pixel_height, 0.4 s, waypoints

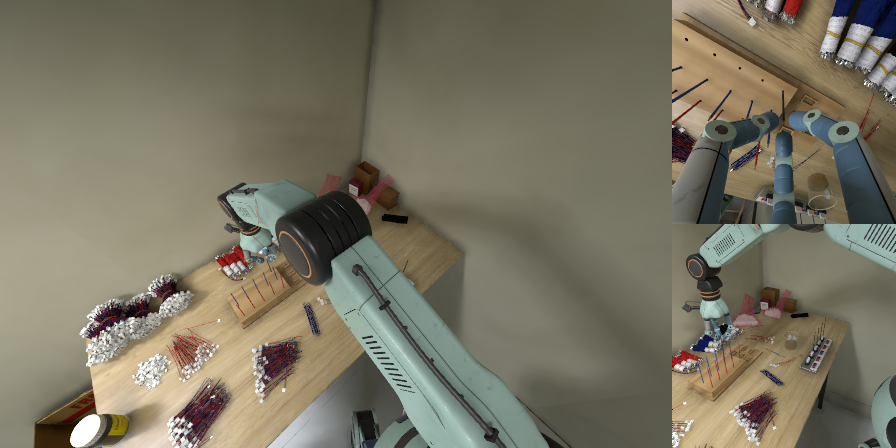R -228 662 434, 3 100 2, 76 -4 65, 13, tips 0 -14 147, 12 7 147, -13 7 147. Base. Camera 796, 0 76 66, 100 0 0

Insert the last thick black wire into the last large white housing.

R266259115500500500501i500500500m500500500 B500500500
